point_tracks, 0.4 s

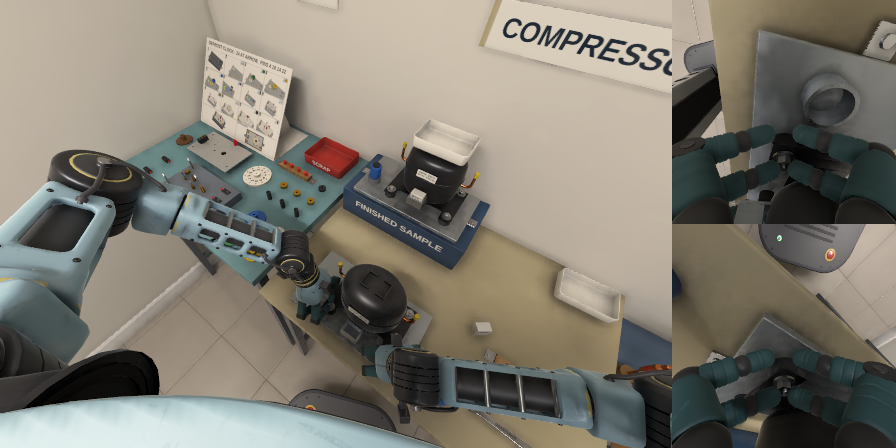R 117 301 613, -1 34 94, -100 2 -2, 15, tips 19 -15 109, 19 15 109, -19 11 104, -19 -11 104. L -28 204 681, 25 67 70, 43 -72 54, 14, tips 19 15 109, 19 -15 109, -19 -11 107, -19 12 107. Base. Camera 1493, 0 -60 -80
0: (399.3, 364.2, 0.500)
1: (394.6, 356.0, 0.613)
2: (379.4, 356.5, 0.613)
3: (0.019, -0.015, 0.109)
4: (0.019, 0.015, 0.109)
5: (-0.019, 0.011, 0.104)
6: (-0.019, -0.011, 0.104)
10: (308.3, 279.0, 0.598)
11: (326.7, 298.4, 0.690)
12: (320.5, 310.4, 0.672)
13: (0.019, 0.015, 0.109)
14: (0.019, -0.015, 0.109)
15: (-0.019, -0.011, 0.107)
16: (-0.019, 0.012, 0.107)
base: (0.000, 0.000, 0.000)

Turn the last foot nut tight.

0: (399.1, 363.2, 0.507)
1: (394.8, 356.0, 0.620)
2: (379.6, 356.4, 0.619)
5: (-0.019, 0.009, 0.109)
6: (-0.019, -0.012, 0.109)
10: (307.2, 296.8, 0.574)
11: (321.1, 302.5, 0.684)
12: (326.5, 314.8, 0.666)
15: (-0.019, -0.010, 0.108)
16: (-0.019, 0.011, 0.108)
